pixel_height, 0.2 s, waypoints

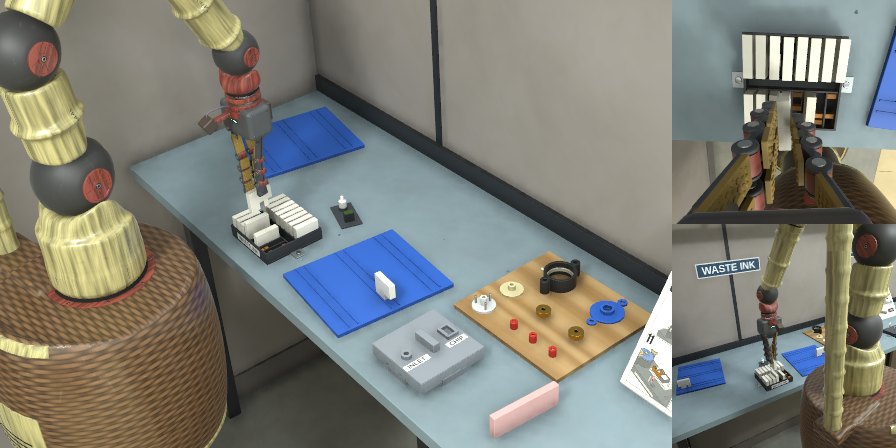R -248 1043 1651, 0 100 2, 64 2 -77, 11. Base. Camera 1171, -5 57 82, 100 9 0

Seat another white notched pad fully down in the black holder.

R256197113499509500496 B500501500
